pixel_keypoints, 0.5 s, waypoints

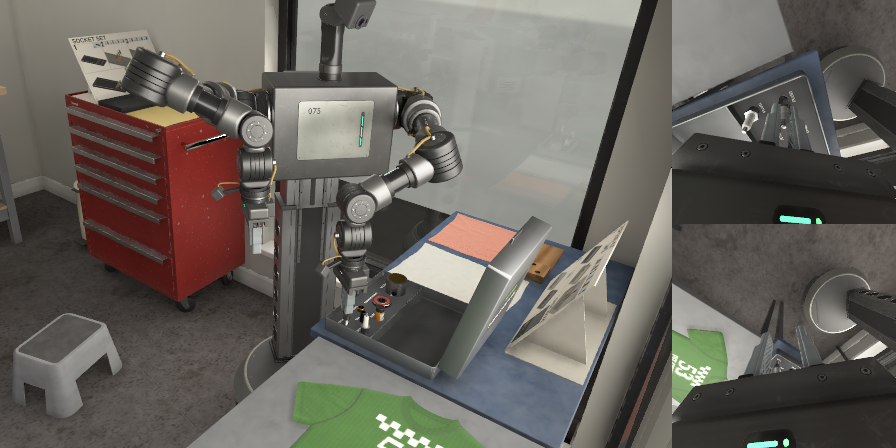R -195 49 1378, -6 89 45, -29 -45 84, 34. L 28 209 1445, -7 89 45, -35 -45 82, 11. Base. Camera 916, 7 -89 -45

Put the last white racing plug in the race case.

R419461500421537500417521500 L513568504508624502511633507 B500500500
